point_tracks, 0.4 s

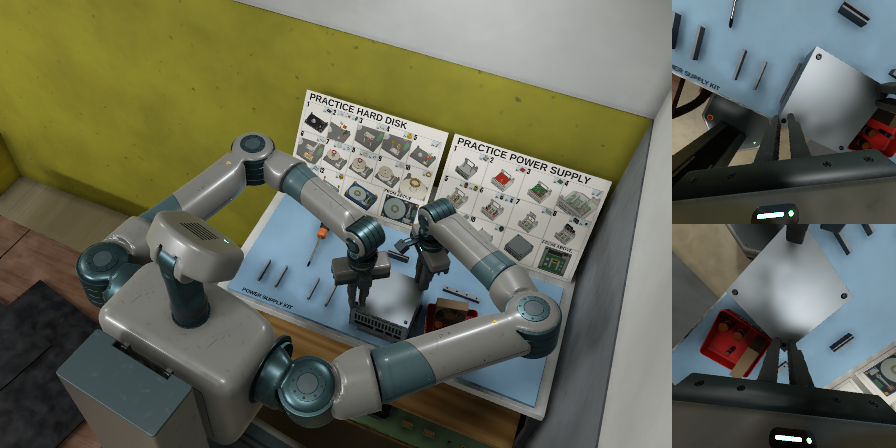R 216 147 1673, -4 63 78, -30 -75 59, 15. L 51 190 1631, -4 63 78, 98 -14 17, 15. Base. Camera 1496, 4 -63 -78
0: (427.5, 253.0, 1.580)
1: (423.2, 286.9, 1.663)
2: (418.0, 275.9, 1.684)
10: (359.2, 272.4, 1.538)
11: (362.6, 299.1, 1.634)
12: (348.9, 301.4, 1.628)
base: (0.000, 0.000, 0.000)

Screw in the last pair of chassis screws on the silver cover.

0: (427.7, 253.3, 1.580)
1: (420.7, 285.4, 1.666)
2: (420.5, 277.7, 1.681)
10: (359.1, 272.3, 1.538)
11: (360.1, 300.9, 1.630)
12: (351.7, 299.7, 1.631)
